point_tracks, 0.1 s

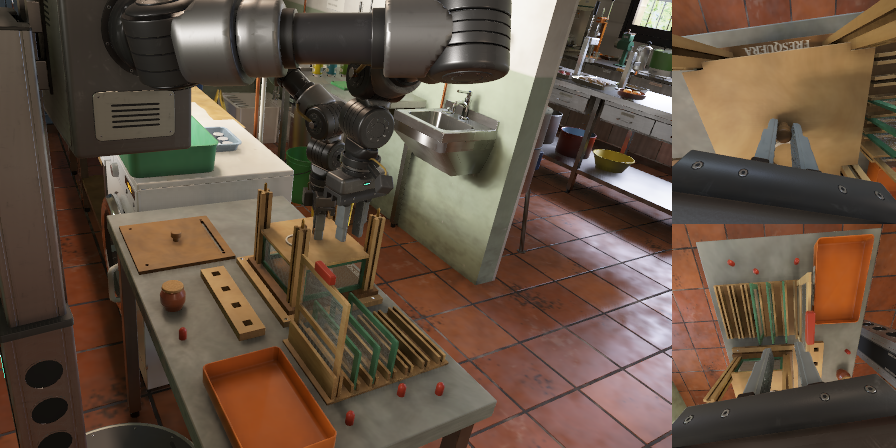R 25 14 997, -13 89 45, -76 20 -61, 30. L -45 20 1327, -12 89 45, 18 46 -87, 19. Base. Camera 762, 12 -89 -45
0: (357.8, 170.7, 0.943)
1: (358.3, 228.0, 1.012)
2: (338.2, 233.7, 0.982)
10: (322.0, 186.7, 1.273)
11: (317.8, 235.0, 1.310)
12: (315.4, 227.5, 1.343)
base: (0.000, 0.000, 0.000)

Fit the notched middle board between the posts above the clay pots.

0: (358.0, 170.9, 0.943)
1: (358.6, 228.1, 1.012)
2: (338.4, 233.8, 0.981)
10: (322.1, 187.2, 1.273)
11: (318.3, 236.6, 1.305)
12: (315.2, 226.9, 1.349)
